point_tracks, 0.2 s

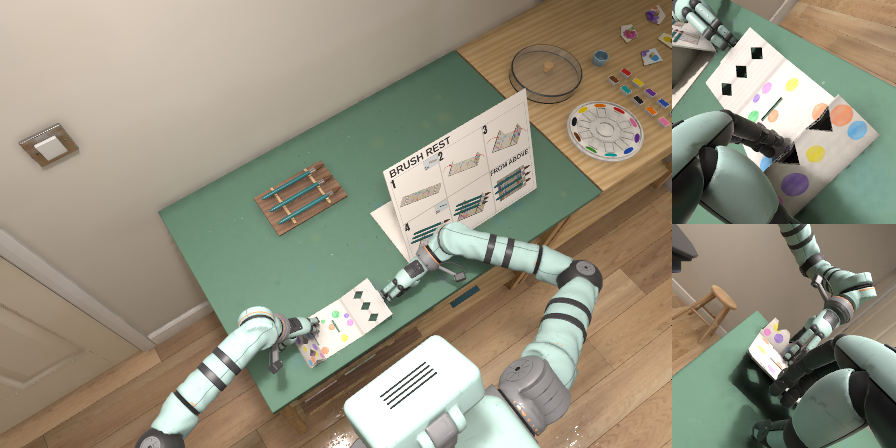R 142 177 1318, -36 62 70, -77 22 -60, 22, tips 13 22 105, 18 57 105, 3 57 105. L -90 276 1281, -10 52 85, -84 41 -35, 81, tips 12 10 103, 18 -89 104, 3 -89 105. Base. Camera 1285, -4 -45 -89
0: (415.2, 267.2, 1.235)
1: (398.7, 292.2, 1.331)
2: (386.6, 297.4, 1.306)
3: (0.013, 0.022, 0.105)
4: (0.018, 0.057, 0.105)
5: (0.003, 0.057, 0.105)
10: (299.3, 320.2, 1.179)
11: (278.8, 348.8, 1.264)
12: (315.2, 328.3, 1.299)
13: (0.012, 0.010, 0.103)
14: (0.018, -0.089, 0.104)
15: (0.003, -0.089, 0.105)
base: (0.000, 0.000, 0.000)

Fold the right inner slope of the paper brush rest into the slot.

0: (414.9, 267.3, 1.235)
1: (398.4, 292.3, 1.331)
2: (386.3, 297.5, 1.306)
4: (0.017, 0.057, 0.105)
5: (0.004, 0.057, 0.105)
10: (299.9, 320.2, 1.183)
11: (278.9, 349.2, 1.266)
12: (315.2, 329.0, 1.302)
15: (0.003, -0.092, 0.105)
